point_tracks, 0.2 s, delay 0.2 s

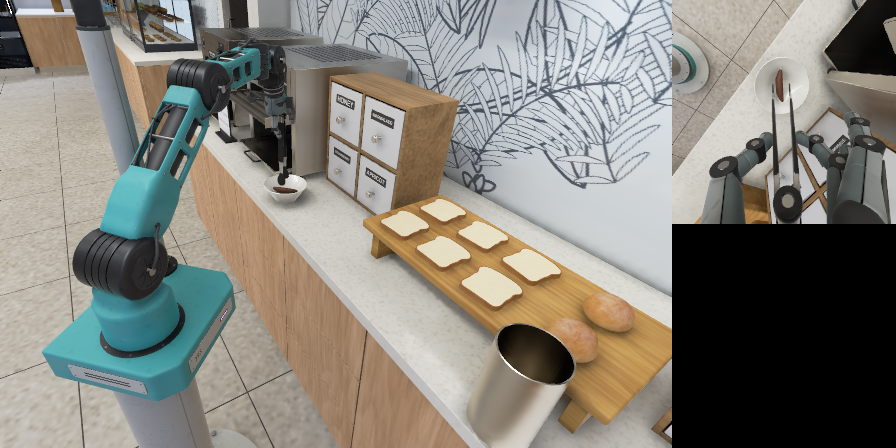R -176 -295 1187, 4 69 72, 21 -71 67, 19, tips 0 -17 122, 19 66 122, 0 17 123, -19 66 122. Camera 685, 5 -84 -55
0: (273.8, 94.3, 1.101)
1: (277.6, 133.2, 1.174)
2: (281.5, 126.6, 1.200)
3: (0.000, -0.017, 0.122)
4: (0.019, 0.066, 0.122)
5: (0.000, 0.017, 0.123)
6: (-0.019, 0.066, 0.122)

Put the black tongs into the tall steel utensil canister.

0: (273.4, 87.0, 1.087)
1: (278.0, 125.7, 1.164)
2: (280.5, 121.5, 1.181)
3: (0.000, -0.012, 0.120)
4: (0.019, 0.070, 0.120)
5: (0.000, 0.007, 0.120)
6: (-0.019, 0.070, 0.120)
